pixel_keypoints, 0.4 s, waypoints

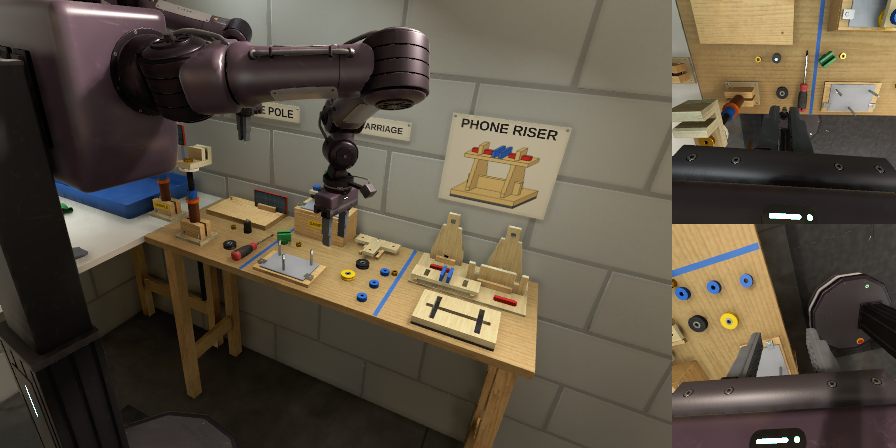R -3 29 941, -6 90 44, -59 32 -74, 50. L -281 -268 1198, -6 90 44, 86 27 -43, 10. Base. Camera 649, 5 -90 -44

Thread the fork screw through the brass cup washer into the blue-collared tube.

R495443496502506497484521497 L401305498406367500401366497 B426551563
